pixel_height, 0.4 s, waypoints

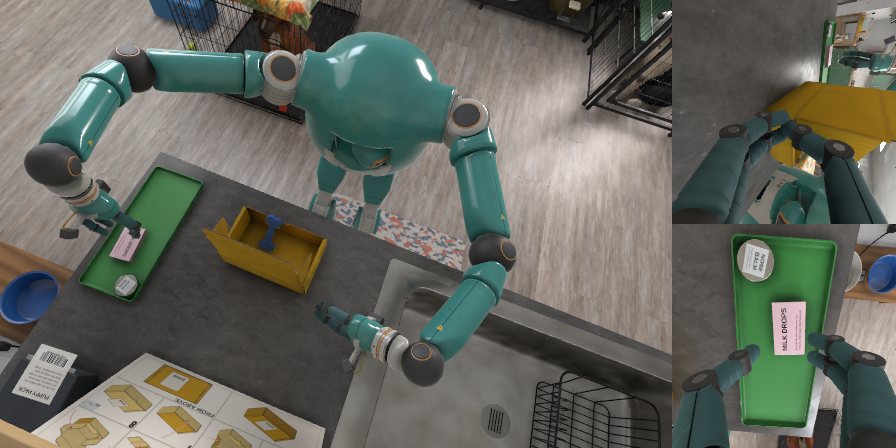R -431 748 290, -1 100 -9, -98 1 22, 52, tips 0 -35 146, 12 34 147, -12 34 147. L 30 741 116, -71 53 46, -45 -85 29, 0, tips 0 5 144, 12 -3 146, -12 -3 146. Base. Camera 829, 7 92 39, 100 -8 0

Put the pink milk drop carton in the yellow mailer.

R128243021500500500515t500493500i500507500m500507500 L322309088t500498499i500501499m500502499
